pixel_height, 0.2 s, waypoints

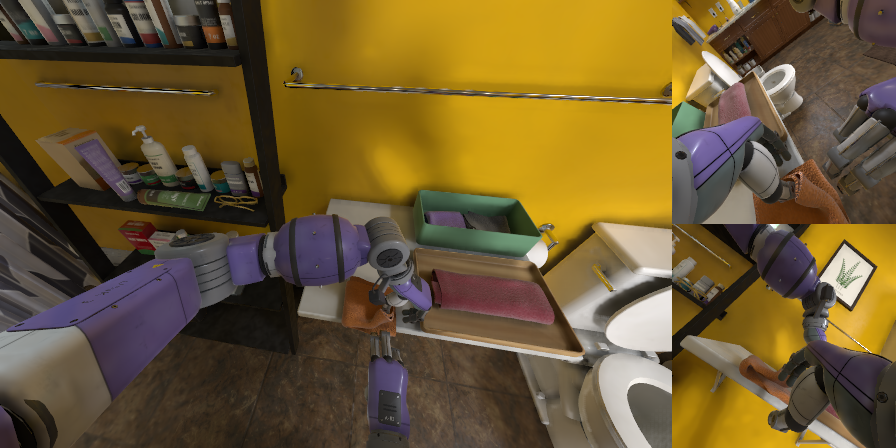R 84 515 143, 11 69 71, 11 -72 69, 44, tips 15 17 124, 24 77 126, 6 76 125, -10 40 66. L 138 498 219, -21 98 3, -97 -21 15, 30, tips 15 -24 125, 24 -69 125, 6 -69 125, -10 -40 66. Base. Head 9 45. Camera 534, 0 70 71, 100 0 0

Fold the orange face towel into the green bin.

R376352018500500500501t500500500i500500500m500500500r500500500 L399315038500500500501t500500500i500500500m500500500r500500500 B500500500 E501500
